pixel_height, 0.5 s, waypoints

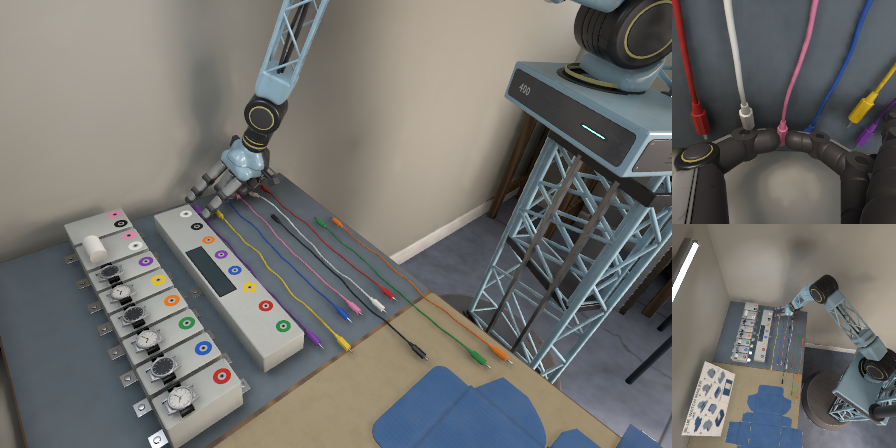R -213 603 874, -33 93 13, -63 -12 -77, 5, tips 0 -17 158, 30 116 164, 0 11 160, -30 116 164. Base. Camera 612, 6 61 79, 100 -9 0

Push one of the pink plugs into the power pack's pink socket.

R234194008500500500496t500504498i500492506m500494497r500491506 B500500500
